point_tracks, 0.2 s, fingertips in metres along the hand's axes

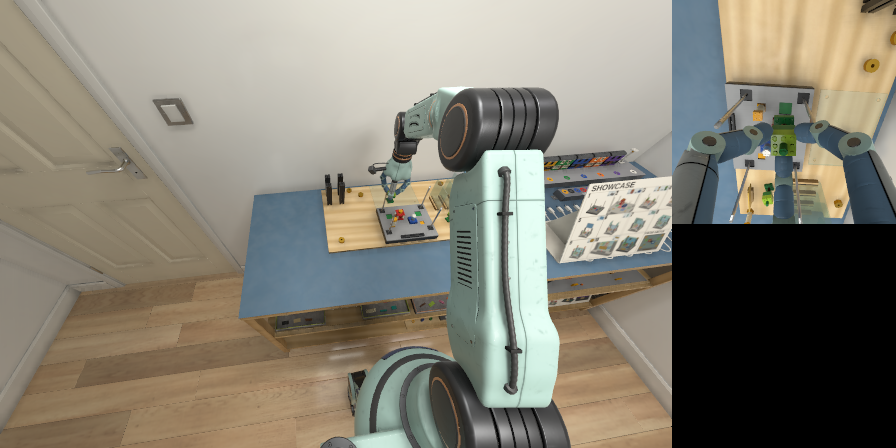R 202 -115 812, -1 61 80, 33 -75 57, 23, tips 0 -21 146, 17 10 146, -16 9 146. Base. Head -7 53. Camera 764, 0 -60 -80
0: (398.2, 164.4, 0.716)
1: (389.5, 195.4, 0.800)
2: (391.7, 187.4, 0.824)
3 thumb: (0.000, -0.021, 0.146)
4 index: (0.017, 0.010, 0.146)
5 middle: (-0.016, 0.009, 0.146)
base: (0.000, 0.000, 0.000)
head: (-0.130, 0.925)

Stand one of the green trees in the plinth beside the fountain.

0: (414.9, 162.7, 0.724)
1: (404.9, 192.3, 0.811)
2: (406.1, 187.3, 0.827)
3 thumb: (0.000, -0.013, 0.142)
4 index: (0.008, 0.003, 0.141)
5 middle: (-0.007, 0.005, 0.141)
